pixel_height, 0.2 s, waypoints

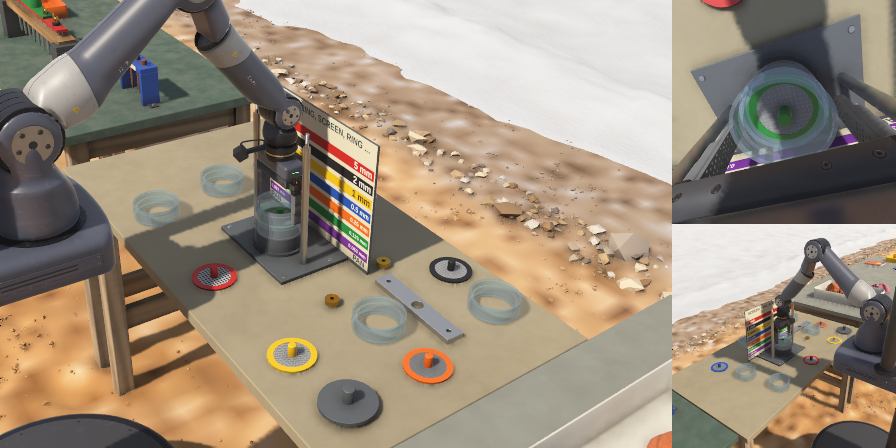R -75 873 1455, 1 100 1, -59 0 81, 110. Base. Camera 975, 3 53 85, 100 -5 0

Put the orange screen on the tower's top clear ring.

R275196122500501500500 B500500500
